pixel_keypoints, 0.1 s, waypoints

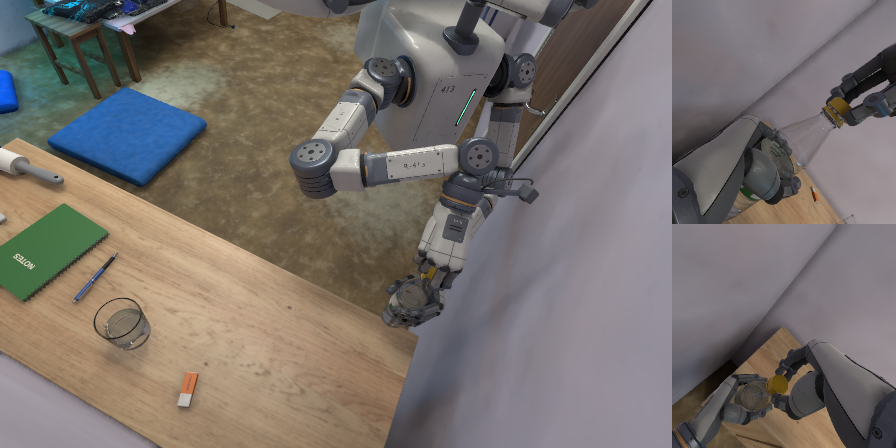R 175 91 652, -19 59 79, -21 76 -61, 22, tips 13 25 124, 24 63 125, 7 62 125, -10 43 56, -22 42 50. L 129 165 730, -93 18 -33, -34 -78 52, 26, tips 15 -13 123, 20 -59 125, 5 -49 126, -12 -56 121, -27 -68 109. Camera 792, 15 -58 -80

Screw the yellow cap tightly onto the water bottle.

R624521504595566496589581512t507535487i497483494m499485493r500500500l501500501 L610598498559609493566630503t500485499i500510497m500509496r500500500l500501500
